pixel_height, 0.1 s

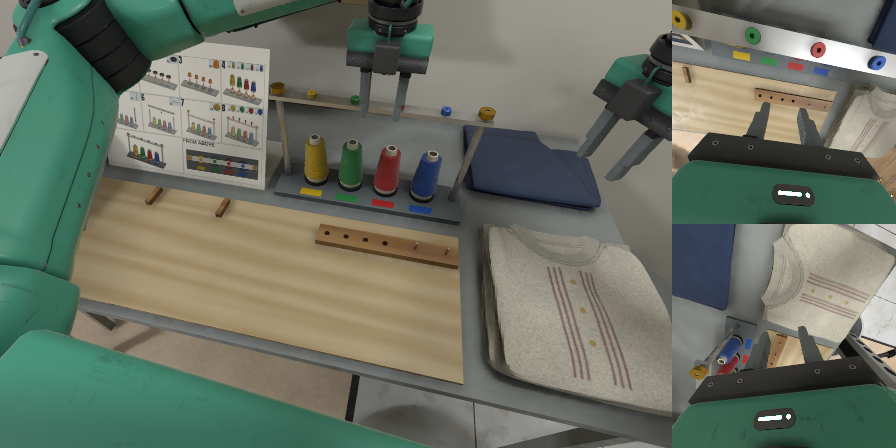R 380 282 357, 0 100 0, 29 0 -96, 42. L 75 274 468, 0 100 0, 98 0 -21, 41. Base. Head 15 50. Camera 538, 1 77 64, 100 -1 0

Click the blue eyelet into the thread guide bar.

R601159255 L350119260499500500524 B500500500 E499500
